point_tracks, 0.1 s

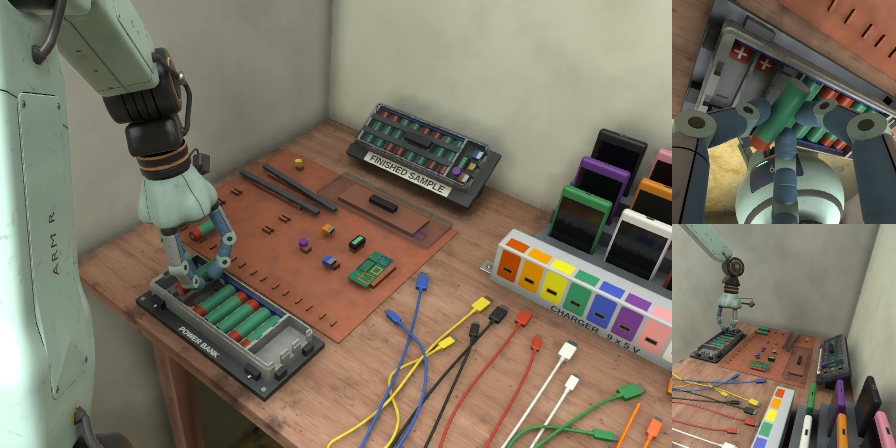R -177 64 799, 15 86 49, 76 21 -61, 19, tips 0 -20 147, 14 10 146, -13 9 147. Camera 608, 4 -78 -62
0: (173.4, 190.4, 0.741)
1: (190.0, 268.2, 0.811)
2: (208.5, 276.0, 0.787)
3: (0.000, -0.020, 0.147)
4: (0.014, 0.010, 0.146)
5: (-0.013, 0.009, 0.147)

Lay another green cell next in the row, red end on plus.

0: (173.9, 193.8, 0.744)
1: (193.9, 272.5, 0.810)
2: (205.2, 277.3, 0.795)
3: (0.000, -0.009, 0.143)
4: (0.008, 0.003, 0.143)
5: (-0.005, 0.001, 0.142)
